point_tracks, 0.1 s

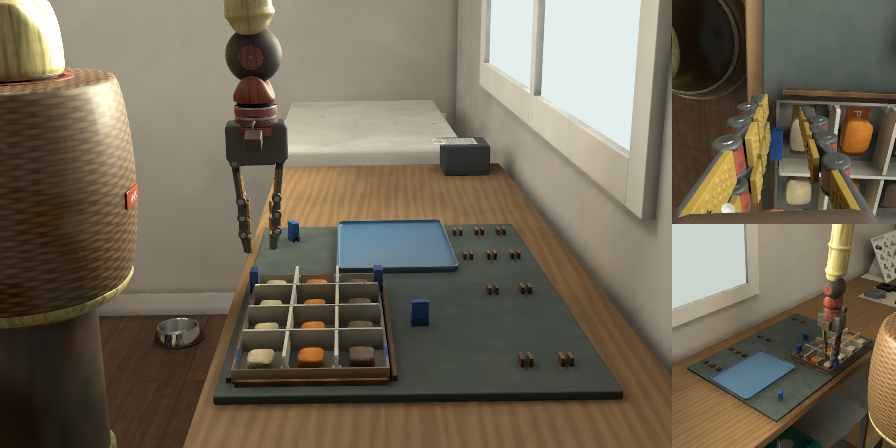R -117 19 1345, 1 96 28, 100 -3 7, 26. Camera 487, -2 -96 -28
0: (256.7, 159.3, 1.312)
1: (244.6, 235.7, 1.344)
2: (274.4, 234.7, 1.347)

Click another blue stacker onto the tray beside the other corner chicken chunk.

0: (265.8, 152.0, 1.365)
1: (254.0, 226.0, 1.395)
2: (282.5, 224.4, 1.402)
